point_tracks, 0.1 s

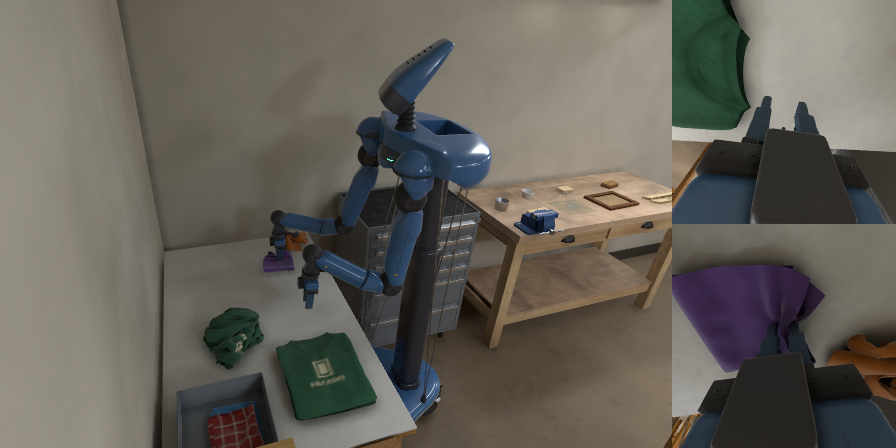R -284 167 2172, -3 88 47, -25 -47 85, 18. L -110 306 1694, -11 87 48, -25 -49 84, 35. Base. Camera 1206, 3 -88 -48
0: (278.0, 235.5, 2.116)
1: (279.1, 258.2, 2.156)
2: (278.1, 254.2, 2.188)
10: (309.3, 276.0, 1.637)
11: (305.6, 296.5, 1.717)
12: (308.3, 305.5, 1.671)
base: (0.000, 0.000, 0.000)

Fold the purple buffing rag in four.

0: (277.7, 236.3, 2.117)
1: (279.1, 258.7, 2.160)
2: (278.1, 255.1, 2.189)
10: (309.1, 276.1, 1.637)
11: (305.4, 296.5, 1.717)
12: (308.1, 305.5, 1.671)
